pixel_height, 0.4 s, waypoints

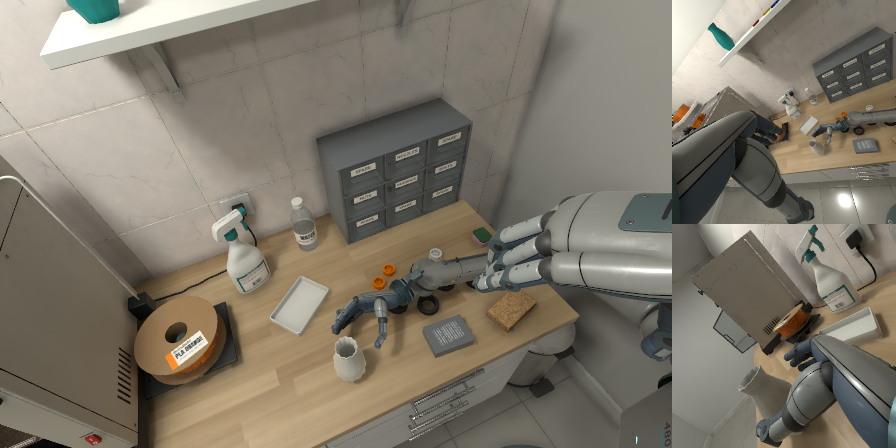R -44 763 362, -40 13 -91, -92 0 40, 89, tips 15 -5 122, 21 99 120, 4 100 123, -12 100 120, -28 98 100. L 153 264 146, 0 100 0, 73 0 -69, 93, tips 15 10 122, 21 -103 119, 4 -105 123, -13 -106 119, -28 -102 98. Camera 861, -9 73 68, 99 12 0

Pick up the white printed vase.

R348355079500500500499t500500500i500499501m500500500r500500500l500500500 L570297596
